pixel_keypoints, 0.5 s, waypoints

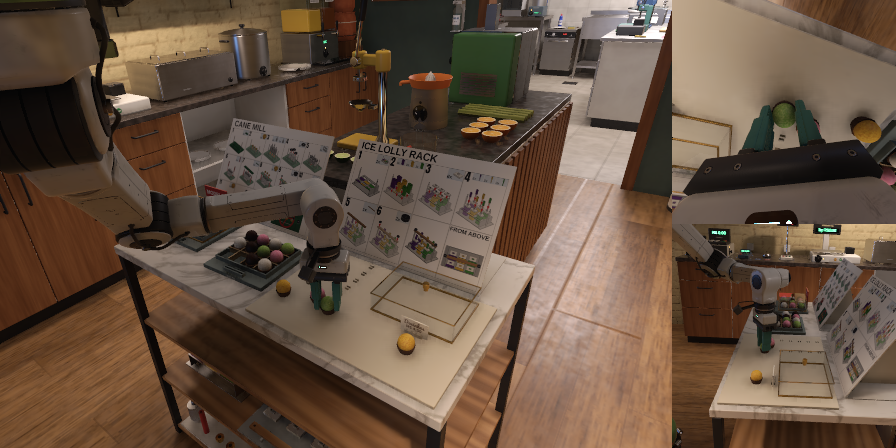R -18 169 942, 4 88 48, -99 -4 17, 32. Base. Camera 1450, -4 -88 -47

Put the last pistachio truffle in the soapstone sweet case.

R487528486501601487479599487 B500500500
